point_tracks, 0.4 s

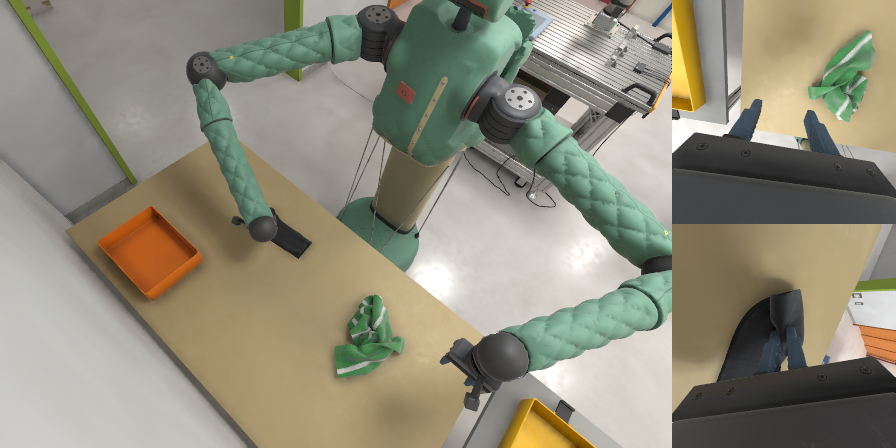R -266 -27 1252, -20 -19 96, -8 -97 -21, 10. L 290 352 825, -11 50 86, -74 -62 26, 60. Base. Camera 1924, 10 -50 -86
0: (261.9, 221.9, 1.137)
1: (262.5, 219.7, 1.255)
2: (261.5, 211.7, 1.249)
10: (479.2, 362.2, 0.721)
11: (442.1, 357.6, 0.835)
12: (469.8, 381.7, 0.814)
base: (0.000, 0.000, 0.000)

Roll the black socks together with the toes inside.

0: (261.9, 221.8, 1.123)
1: (262.7, 223.2, 1.245)
2: (260.6, 207.2, 1.232)
10: (479.3, 361.3, 0.721)
11: (442.1, 357.0, 0.835)
12: (469.8, 381.1, 0.814)
base: (0.000, 0.000, 0.001)
